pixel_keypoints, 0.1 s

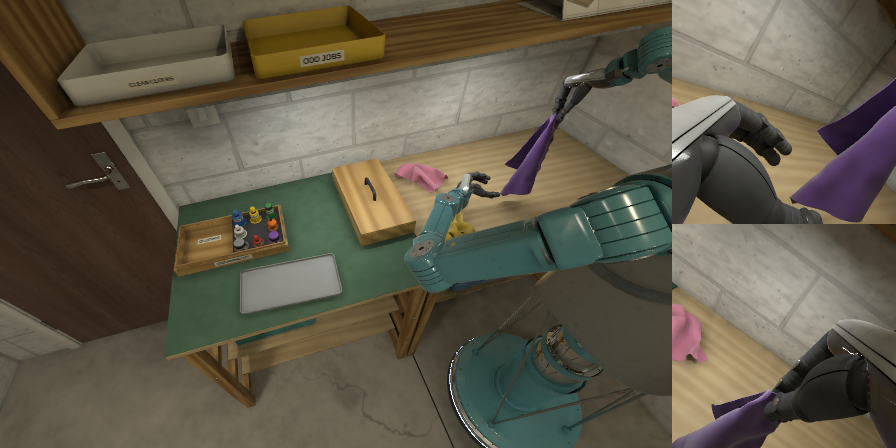R 626 -307 852, -12 69 71, -28 -71 65, 0, tips 13 42 126, 17 54 126, 2 47 125. L 497 -120 976, 97 7 22, 10 74 -67, 58, tips 15 -10 125, 21 -83 125, 4 -83 126. Base. Camera 1609, -6 -66 -75

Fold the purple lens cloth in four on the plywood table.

R750268500t505530487i503481492m503493495 L620428505658446509649426499t500495500i500510500m500505500 B500500500
